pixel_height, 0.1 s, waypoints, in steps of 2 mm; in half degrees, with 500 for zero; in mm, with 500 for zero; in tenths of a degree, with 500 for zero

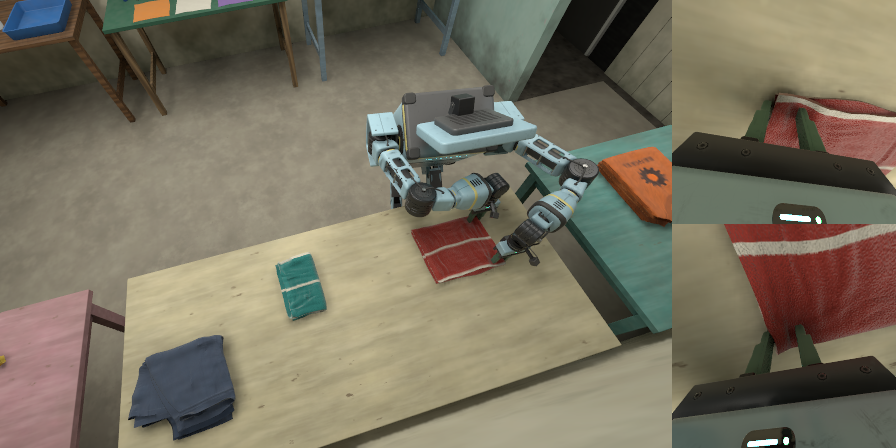R 544 1184 704, -8 99 -10, -96 -10 -27, 32. L 601 1184 516, -10 99 -3, -96 -10 -26, 35. Base. Camera 2000, -3 86 50, 100 4 0

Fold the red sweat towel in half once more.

R472218407501500500496 L497259406501500500490 B500500500
